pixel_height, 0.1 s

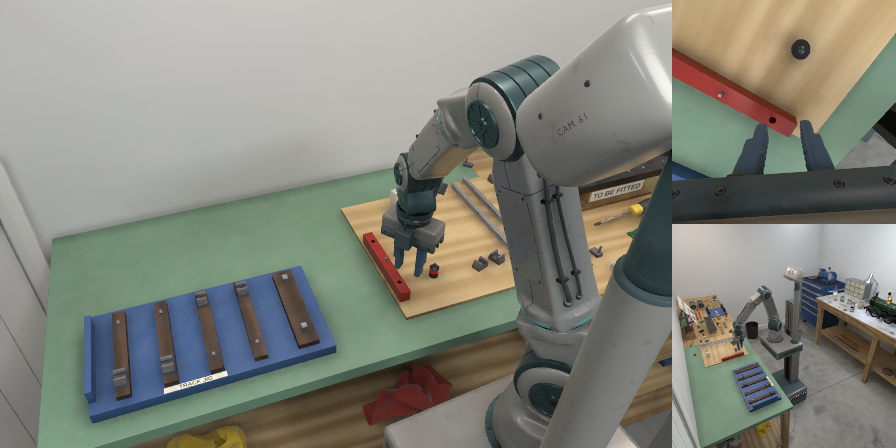R 136 761 807, -1 100 -1, 83 0 -55, 33. Camera 846, -1 63 78, 100 1 0

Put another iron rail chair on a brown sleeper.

R432257083501511499500
